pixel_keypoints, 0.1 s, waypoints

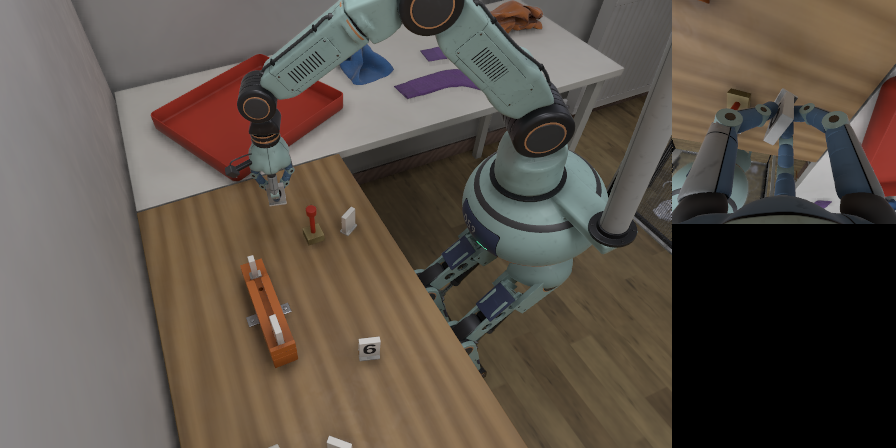R -137 -75 1101, 3 65 76, -16 -74 65, 9, tips 0 -16 146, 8 8 144, -7 8 144. Base. Camera 879, -3 -66 -75

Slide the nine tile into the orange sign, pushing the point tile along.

R428397490437462493435453487t500510495i494493496m505492496 B500500500
